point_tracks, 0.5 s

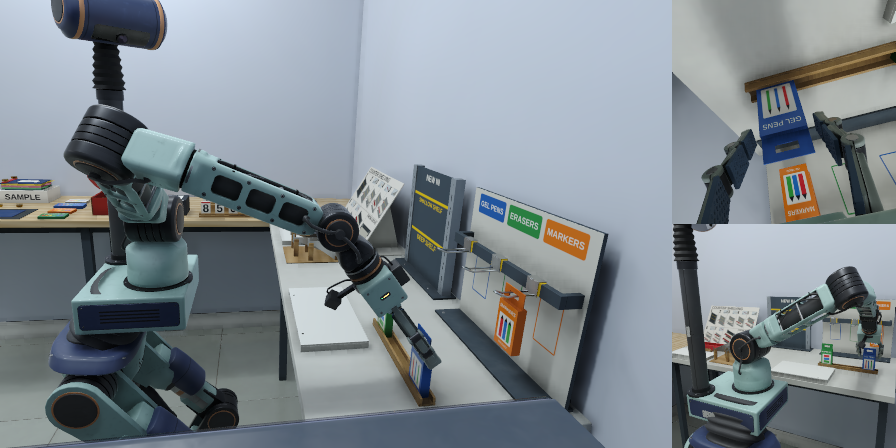R 153 218 771, 55 76 34, -20 -27 94, 78. Base. Camera 505, 5 -96 -26
0: (385.4, 296.3, 0.730)
1: (430.2, 358.1, 0.725)
2: (409.3, 329.0, 0.817)
base: (0.000, 0.000, 0.000)

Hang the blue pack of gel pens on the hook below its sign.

0: (384.9, 311.1, 0.738)
1: (429.2, 372.4, 0.732)
2: (408.6, 342.0, 0.825)
